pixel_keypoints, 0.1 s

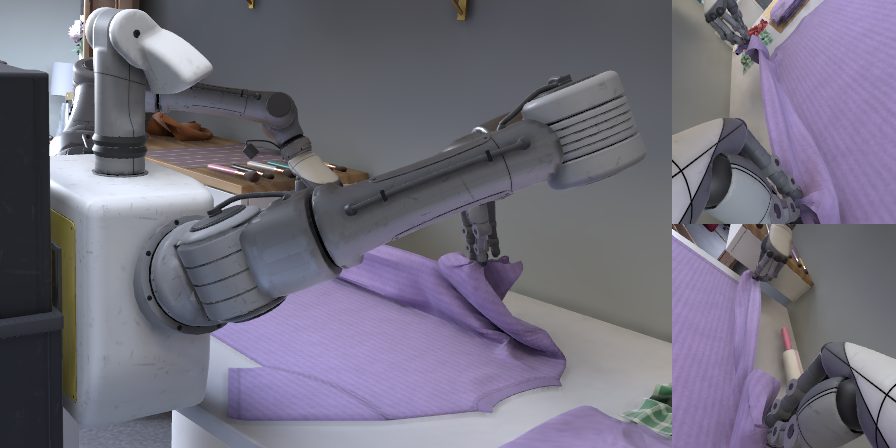R 228 47 1406, 12 94 33, -19 -31 93, 0, tips 17 41 135, 25 53 135, 8 55 136, -11 52 132. L -33 7 1756, 6 92 39, -73 -22 64, 0, tips 17 -42 134, 26 -55 136, 2 -53 135, -11 -49 130. Base. Camera 506, 6 -97 -23

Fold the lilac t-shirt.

R623446487631557487625549490t507546475i492476487m497485492r500500500 L471424493473506495480510495t505460478i492525488m504512493r500497501 B500500500
